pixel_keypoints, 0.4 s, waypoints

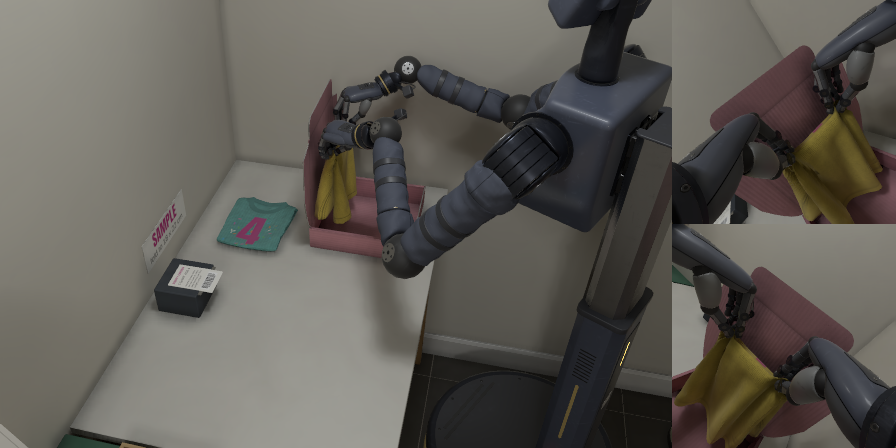R 24 -263 1888, -38 81 45, -90 -22 -37, 0, tips 14 39 124, 22 52 126, 3 55 126, -13 47 122, -28 49 109. L -5 -187 1793, -27 51 82, 74 66 -17, 0, tips 19 -41 124, 23 -54 127, 7 -50 125, -13 -47 122, -28 -49 109. Base. Camera 1264, 0 -77 -63

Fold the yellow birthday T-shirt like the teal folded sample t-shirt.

R522316516508375516501372516t508539476i496474487m502486492r500500500l500500500 L507370517497414517491407516t503462477i495528486m498510494r500500500l500500500 B500500500
